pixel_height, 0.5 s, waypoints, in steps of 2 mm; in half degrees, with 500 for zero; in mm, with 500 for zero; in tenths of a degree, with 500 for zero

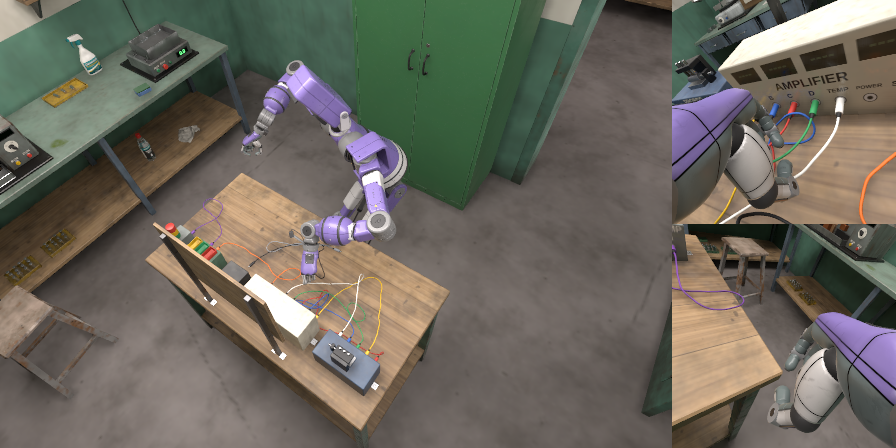R -539 1483 1517, 1 97 -24, -100 0 -4, 11, tips 17 28 106, 17 65 108, 7 44 74, -10 40 66. L -242 1523 828, -11 99 -6, 2 6 100, 8, tips 17 -31 106, 18 -64 108, 7 -43 74, -10 -40 66. Base. Camera 2427, -6 81 58, 100 8 0

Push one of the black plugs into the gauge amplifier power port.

R253155472500500500499t500500500i500500500m500500500r500500500 L314270441506566499501t500501500i500499500m500499499r500500500 B500500500
